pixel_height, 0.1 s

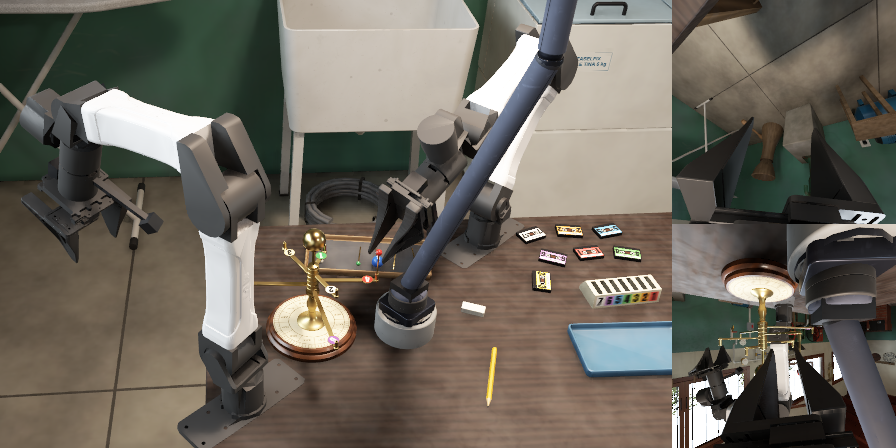R 105 808 1024, -63 46 -62, 75 16 -64, 26. L -340 784 992, -24 95 20, -58 2 -82, 75. Camera 946, 2 59 80, 100 -4 0

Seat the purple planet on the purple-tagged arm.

R378254123515499495500 L094242163500500500500
